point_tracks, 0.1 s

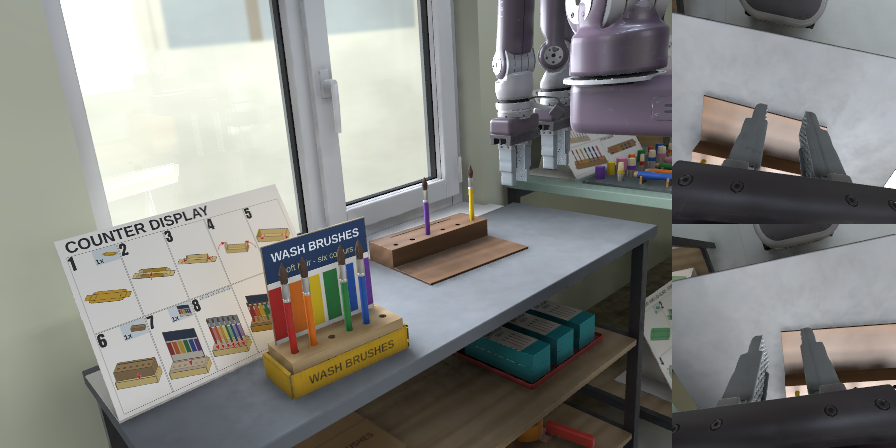R 478 -137 1222, 11 95 29, -79 26 -56, 34. L 364 -95 1138, 11 95 29, -79 26 -56, 34. Base. Camera 502, -11 -95 -29
0: (555.6, 104.0, 1.187)
1: (562.1, 157.5, 1.237)
2: (548.0, 162.4, 1.207)
10: (514.0, 116.1, 1.103)
11: (506.7, 178.7, 1.123)
12: (522.9, 173.0, 1.153)
base: (0.000, 0.000, 0.000)

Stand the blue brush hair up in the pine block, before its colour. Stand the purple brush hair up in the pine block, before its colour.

0: (551.5, 105.3, 1.195)
1: (558.2, 158.5, 1.245)
2: (544.0, 163.3, 1.215)
10: (509.6, 117.2, 1.111)
11: (502.4, 179.3, 1.131)
12: (518.7, 173.6, 1.161)
